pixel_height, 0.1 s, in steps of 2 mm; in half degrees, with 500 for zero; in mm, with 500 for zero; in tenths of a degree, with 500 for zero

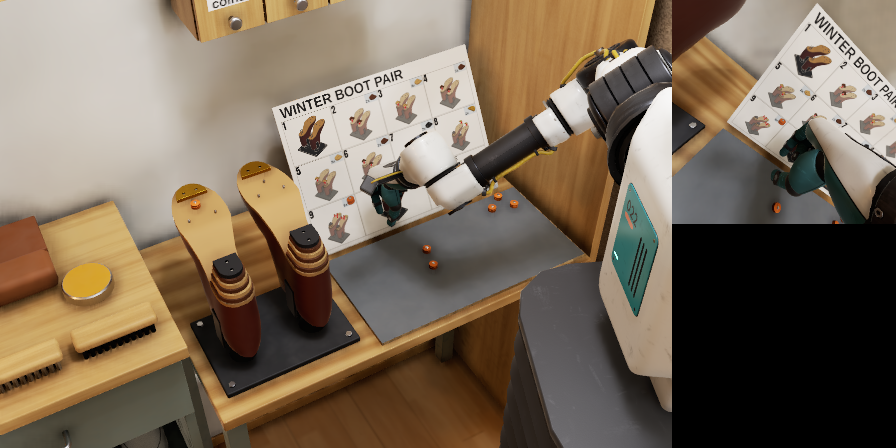R 43 1063 1170, 0 100 0, -50 0 86, 12, tips 15 28 125, 15 66 126, 6 44 75, -10 40 66, -22 39 60. Base. Camera 1912, -3 68 73, 100 4 0

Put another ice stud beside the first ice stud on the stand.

R412226406500490500499t500500500i500500500m500500500r499500500l500500500 B500500500
